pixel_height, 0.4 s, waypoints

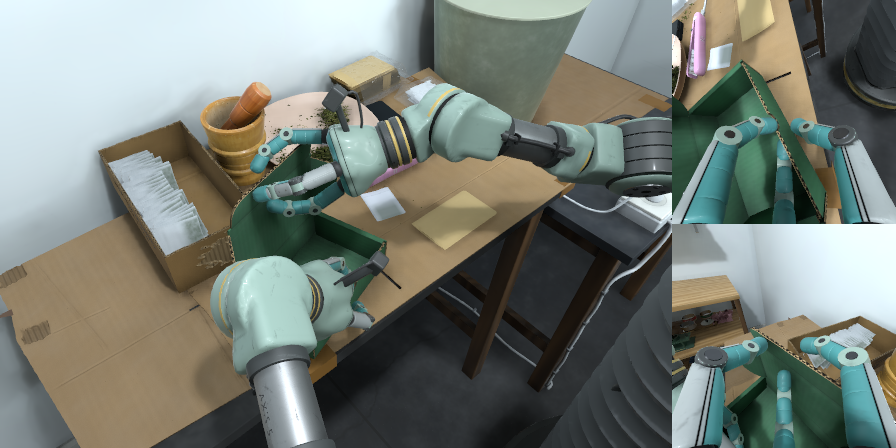R -92 424 469, -95 27 -18, -2 49 87, 44, tips 0 -30 147, 26 15 147, -26 15 146. L 2 578 406, 34 77 54, 79 8 -61, 19, tips 0 17 147, 15 -9 147, -15 -9 147. Base. Camera 619, -1 72 69, 100 2 0

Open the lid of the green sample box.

R271189191513480504501i500500500m501501500 L341301040480490500496t500499500i497502499m504502498 B500500500
